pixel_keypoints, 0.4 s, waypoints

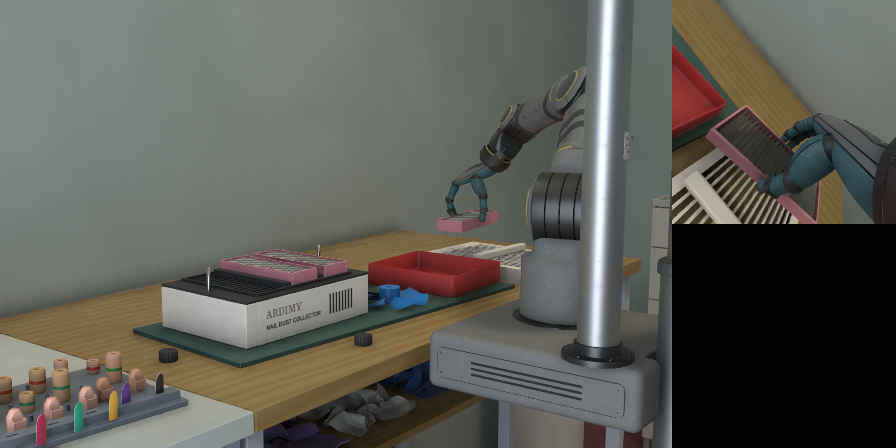R 268 -18 1887, 0 99 15, -81 -9 58, 51, tips 13 6 105, 18 69 105, 3 70 105. Base. Camera 385, -1 -99 -15

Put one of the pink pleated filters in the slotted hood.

R636436515648523517624519513t501517499i500488499m500494499
